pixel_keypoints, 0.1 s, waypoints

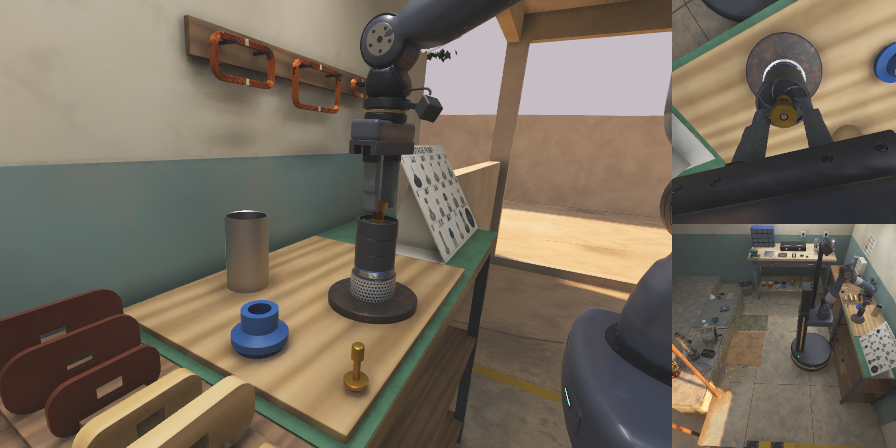R 68 -36 542, -4 97 25, -64 17 -75, 36. Base. Camera 281, 4 -97 -25

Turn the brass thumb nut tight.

R548347501547461511536469489 B500500500
